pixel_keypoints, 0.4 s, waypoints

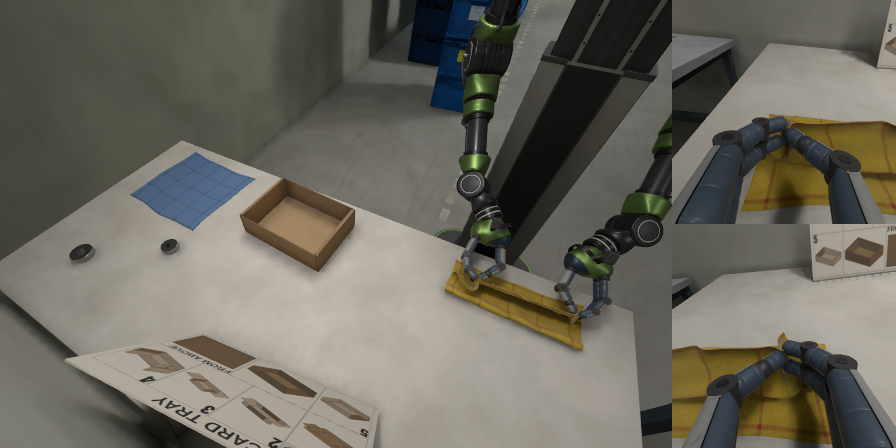R 340 125 740, -39 89 -24, -90 -32 30, 0, tips 0 -7 143, 12 7 145, -12 6 145. L 533 192 677, -38 89 -24, -90 -30 31, 0, tips 0 7 144, 12 -5 145, -12 -7 146. Base. Camera 693, -2 -66 -76

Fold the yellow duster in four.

R648513530641578513632573513t500508496i500494498m500495498 L746559531733626513743632513t500491496i500506498m500507497 B500500500
